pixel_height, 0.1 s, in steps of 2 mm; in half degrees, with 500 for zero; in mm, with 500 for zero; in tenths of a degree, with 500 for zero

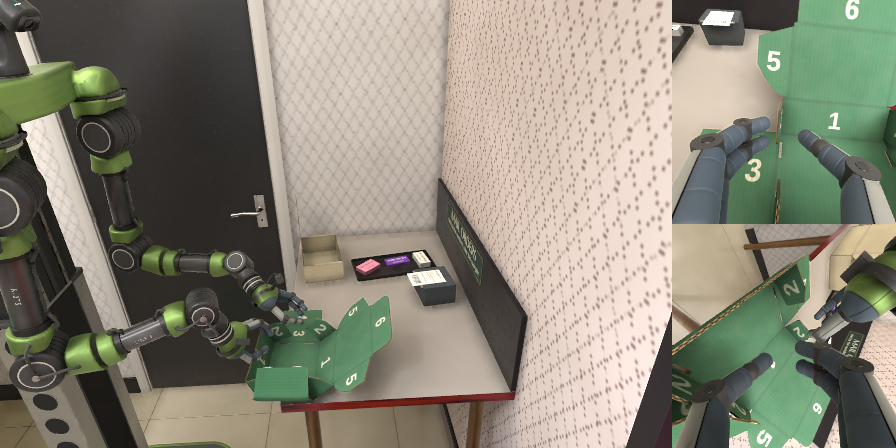R -243 804 929, 52 59 61, 14 -77 62, 24, tips 0 -21 145, 12 20 146, -12 20 146. L -161 827 1060, 80 60 -4, -5 0 -100, 30, tips 0 24 145, 12 -23 146, -12 -23 147. Base. Camera 1797, -3 45 89, 100 6 0

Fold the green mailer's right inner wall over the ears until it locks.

R261339497481467493499i500500500m500500500 L299314485t500500500i500500500m500500500 B500500500
